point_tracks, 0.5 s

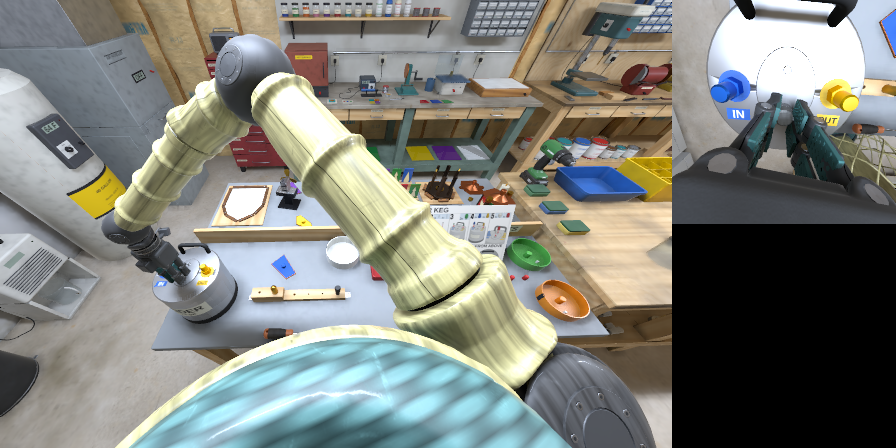R -500 159 708, 0 66 75, 98 14 -12, 18. Base. Head -20 48. Camera 859, 0 -67 -74
0: (154.1, 251.6, 0.618)
1: (171.5, 272.1, 0.711)
2: (182.2, 274.2, 0.706)
base: (0.000, 0.000, 0.000)
head: (-0.348, 0.839)

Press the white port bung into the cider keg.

0: (153.7, 251.7, 0.617)
1: (169.4, 271.9, 0.710)
2: (183.8, 274.6, 0.704)
head: (-0.346, 0.838)
